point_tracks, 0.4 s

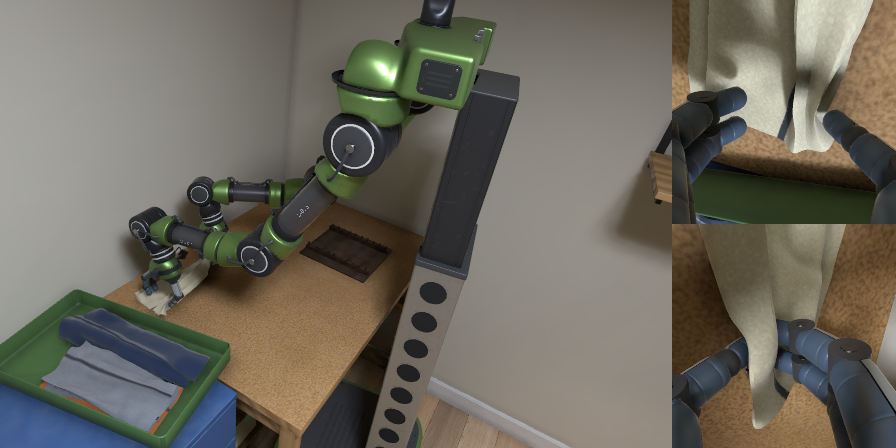R -408 105 1416, -35 73 59, -84 -53 15, 1, tips 0 -24 143, 12 -6 144, -12 -6 144. L -495 204 1275, -32 75 58, 83 52 -20, 54, tips 0 37 145, 12 -34 147, -12 -34 147. Base. Camera 939, 13 -84 -52
0: (213.3, 228.8, 1.346)
1: (208.6, 258.0, 1.415)
2: (203.2, 254.4, 1.418)
3: (0.000, -0.024, 0.143)
4: (0.012, -0.006, 0.144)
5: (-0.012, -0.006, 0.144)
10: (165.0, 265.5, 1.205)
11: (170.5, 301.8, 1.268)
12: (150.9, 287.6, 1.282)
13: (0.000, 0.037, 0.145)
14: (0.012, -0.034, 0.147)
15: (-0.012, -0.034, 0.147)
base: (0.000, 0.000, 0.000)

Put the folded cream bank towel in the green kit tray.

0: (213.3, 228.8, 1.346)
1: (208.4, 257.9, 1.415)
2: (203.3, 254.5, 1.418)
3: (0.000, -0.008, 0.138)
4: (0.012, -0.017, 0.137)
5: (-0.012, -0.016, 0.137)
10: (166.4, 264.3, 1.204)
11: (171.0, 300.7, 1.267)
12: (150.9, 285.5, 1.281)
13: (0.000, 0.038, 0.146)
14: (0.012, -0.036, 0.146)
15: (-0.012, -0.037, 0.146)
